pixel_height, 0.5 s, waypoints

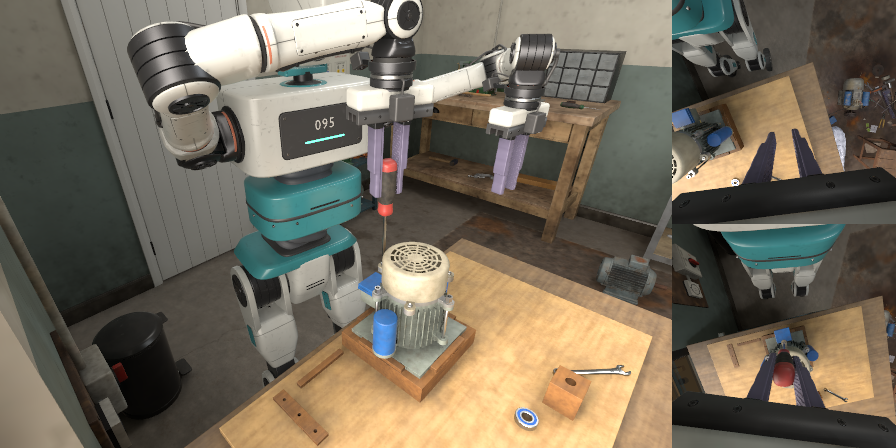R 80 261 594, 0 100 0, 93 0 38, 29. L 352 327 738, 0 100 0, 83 0 56, 30. Base. Camera 597, -1 49 87, 100 2 0

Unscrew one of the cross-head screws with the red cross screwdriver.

R386186335500620499472 L503184270
